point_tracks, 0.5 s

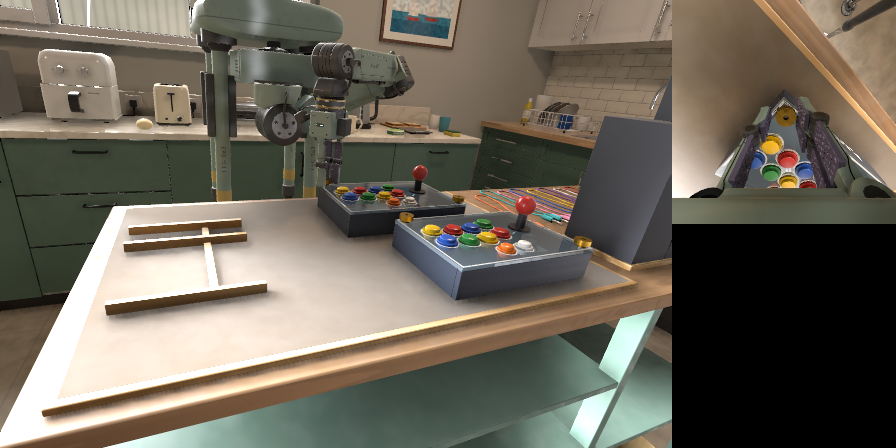R -23 -109 842, -7 92 38, 45 -31 84, 32. Base. Camera 305, 8 -92 -38
0: (328.3, 122.6, 0.797)
1: (319.5, 178.1, 0.820)
2: (330.2, 173.6, 0.864)
base: (0.000, 0.000, 0.000)

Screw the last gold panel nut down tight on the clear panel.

0: (328.9, 122.5, 0.797)
1: (332.6, 178.4, 0.825)
2: (318.4, 173.0, 0.860)
